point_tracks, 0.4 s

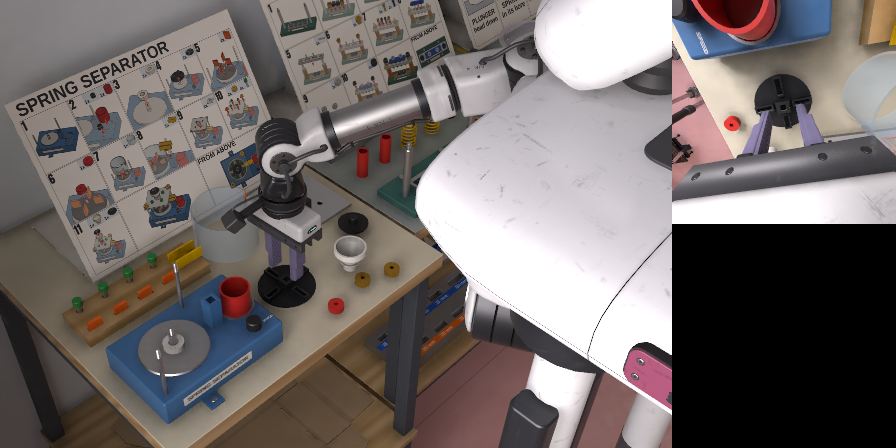R -77 63 1343, -1 75 67, -75 -44 49, 35. Base. Camera 989, 0 -75 -67
0: (282.2, 204.4, 1.263)
1: (297.9, 271.9, 1.329)
2: (272.0, 255.4, 1.356)
base: (0.000, 0.000, 0.000)

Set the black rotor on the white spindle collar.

0: (283.8, 216.6, 1.277)
1: (298.6, 283.0, 1.343)
2: (273.2, 266.1, 1.370)
